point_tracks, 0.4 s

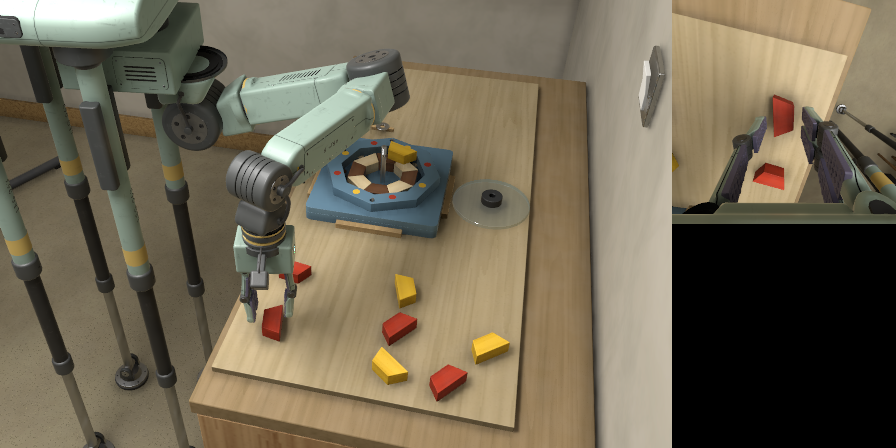R -103 128 1154, 0 76 65, -100 -2 3, 45. Base. Camera 1771, 0 -76 -65
0: (264.5, 248.0, 1.076)
1: (289.9, 304.7, 1.153)
2: (249.0, 303.6, 1.155)
base: (0.000, 0.000, 0.000)

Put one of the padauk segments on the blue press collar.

0: (265.9, 257.4, 1.088)
1: (283.5, 312.6, 1.166)
2: (257.9, 312.1, 1.167)
